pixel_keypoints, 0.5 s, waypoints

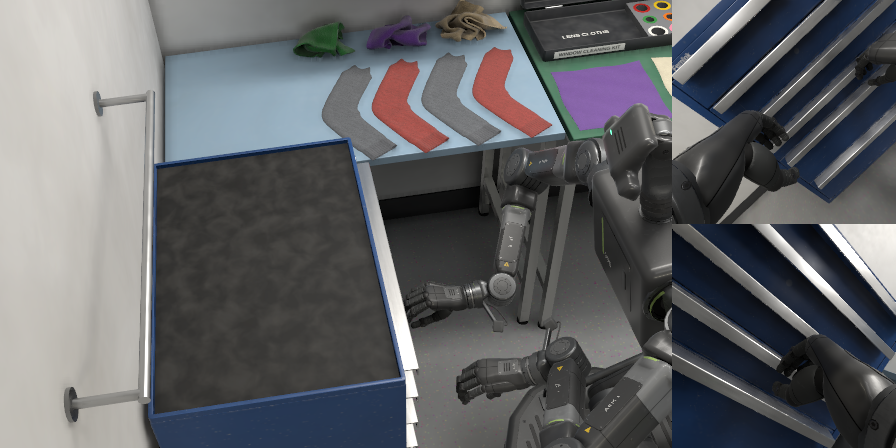R 179 231 2067, -69 56 45, -71 -42 -57, 15, tips 15 33 125, 21 61 125, 4 64 126, -13 61 122, -27 64 109. L 297 349 1833, -28 64 72, 95 28 12, 44, tips 15 -17 124, 21 -77 125, 4 -76 125, -13 -77 122, -28 -79 109. Base. Camera 2286, -6 -69 -72

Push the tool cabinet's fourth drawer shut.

R618603500584646499576640501t500500500i500500500m500498500r500501500l500501500 L664701500653752500627742500t500500500i500500500m500500500r500501500l500500500 B500500500
